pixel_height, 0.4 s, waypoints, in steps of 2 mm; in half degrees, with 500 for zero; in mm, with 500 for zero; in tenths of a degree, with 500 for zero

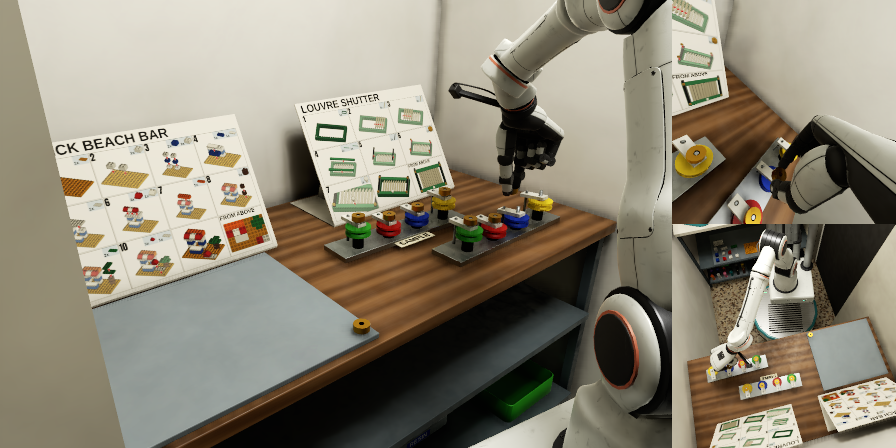R 376 387 1059, -1 100 0, 66 0 75, 9, tips 22 46 176, 22 89 178, 9 64 89, -14 60 80, -31 59 72. Base. Camera 1330, 0 41 91, 100 1 0

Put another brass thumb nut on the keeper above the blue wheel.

R521192459501500499491t500508498i501491497m500500500r500500500l501500500 B500500500
